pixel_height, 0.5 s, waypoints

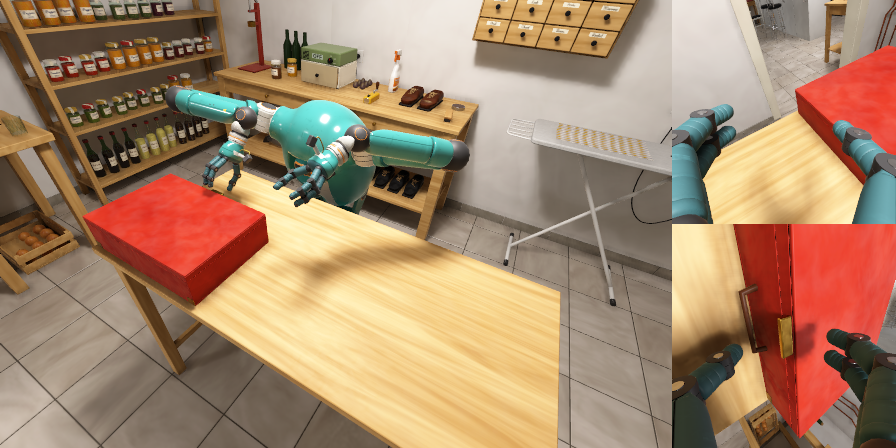R -359 581 903, -36 79 -49, -41 -61 -68, 80, tips 0 -49 145, 12 48 146, -12 47 147. L -98 436 659, -74 38 -56, -51 23 83, 96, tips 0 57 145, 12 -56 147, -12 -56 147. Base. Camera 714, 3 63 78, 100 -5 0

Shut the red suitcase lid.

R218168186514500489501t500500499i500500500m500501500 L287190278t500500500i500500500m500500500 B500500500
